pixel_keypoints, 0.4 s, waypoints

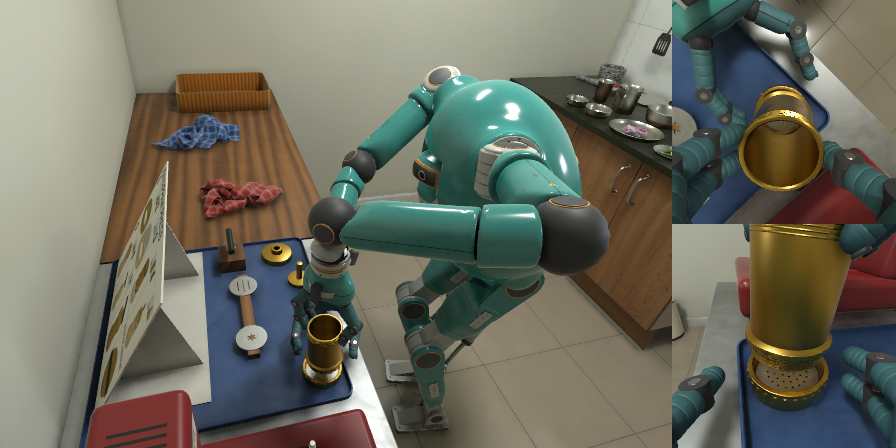R -20 242 851, -4 80 -60, -98 -14 -12, 91, tips 0 -55 145, 12 53 147, -12 53 147. L -17 184 766, -5 80 60, 82 37 -43, 55, tips 0 35 145, 12 -37 146, -12 -37 146. Camera 737, 7 -80 -59

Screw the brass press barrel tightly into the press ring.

R492619484518710484459700482t500500500i500500500m500500500 L492579498503666503475641494t500473492i500522495m500522495
